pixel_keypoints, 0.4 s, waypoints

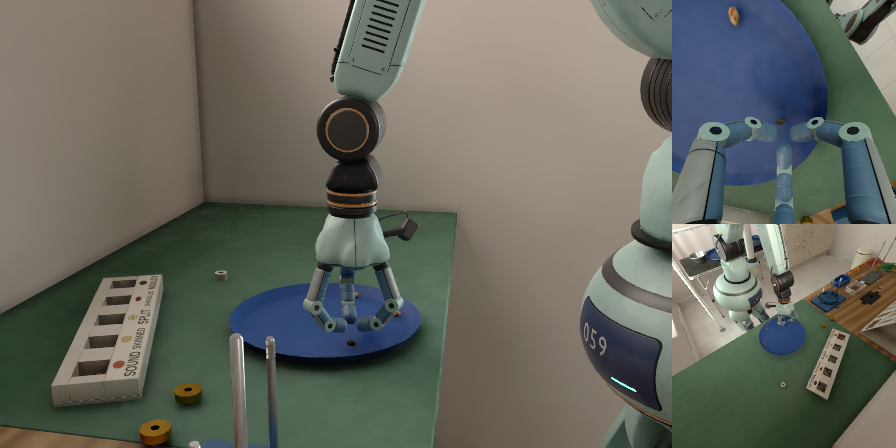R 19 130 816, 0 97 25, 8 25 -96, 16, tips 0 -16 133, 14 8 132, -14 8 132. Base. Camera 363, 0 -97 -25

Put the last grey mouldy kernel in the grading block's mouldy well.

R516544515514672509515685520t500505500i496498500m504497500 B501500500
